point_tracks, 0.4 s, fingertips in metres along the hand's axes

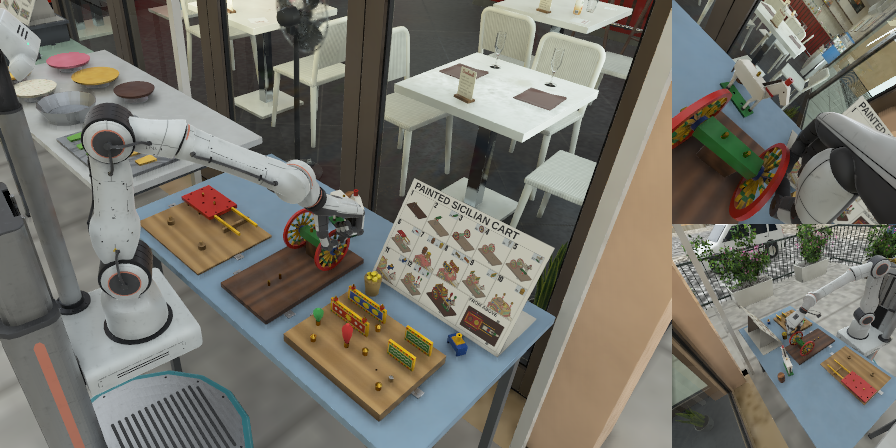R 10 59 1541, 12 86 50, 70 -42 57, 0, tips 24 51 154, 26 80 156, 9 62 96, -14 59 86, -31 57 77. Base. Camera 1048, 3 -81 -59
0: (333.6, 206.2, 1.482)
1: (336.2, 246.1, 1.536)
2: (341.3, 242.9, 1.547)
3 thumb: (0.024, 0.051, 0.154)
4 index: (0.026, 0.080, 0.156)
5 middle: (0.009, 0.062, 0.096)
6 ring: (-0.014, 0.059, 0.086)
7 little: (-0.031, 0.057, 0.077)
base: (0.000, 0.000, 0.000)

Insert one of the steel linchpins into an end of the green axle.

0: (333.0, 210.2, 1.489)
1: (335.7, 249.8, 1.543)
2: (340.8, 246.5, 1.555)
3 thumb: (0.025, 0.054, 0.154)
4 index: (0.026, 0.077, 0.155)
5 middle: (0.009, 0.062, 0.097)
7 little: (-0.030, 0.057, 0.077)
